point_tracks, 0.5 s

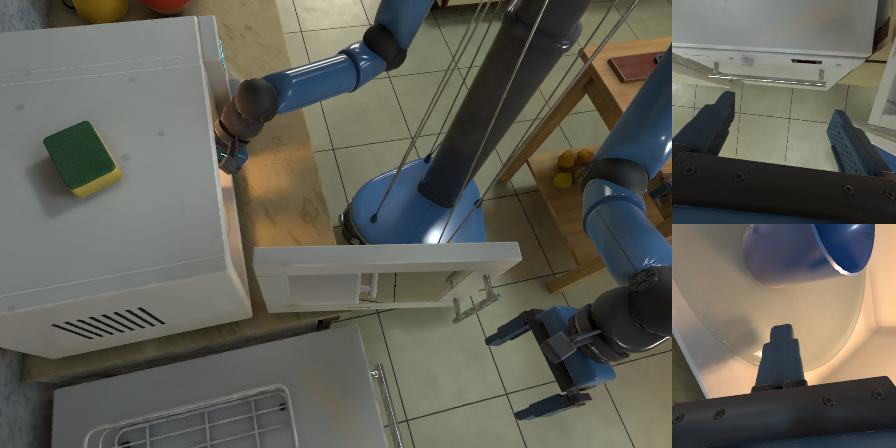R -286 -82 820, -66 61 45, -69 -24 -69, 0. L 252 216 583, -48 60 65, -18 -79 59, 94. Camera 755, 7 -42 -90
0: (225.0, 140.5, 0.767)
1: (197.5, 183.7, 0.827)
2: (188.3, 180.6, 0.813)
10: (584.2, 339.2, 0.506)
11: (494.8, 335.9, 0.617)
12: (529.3, 416.2, 0.550)

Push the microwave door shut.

0: (267.5, 121.3, 0.761)
1: (250.7, 170.2, 0.842)
2: (223.9, 162.0, 0.803)
10: (579.1, 277.4, 0.482)
11: (485.1, 300.3, 0.561)
12: (494.7, 324.5, 0.545)
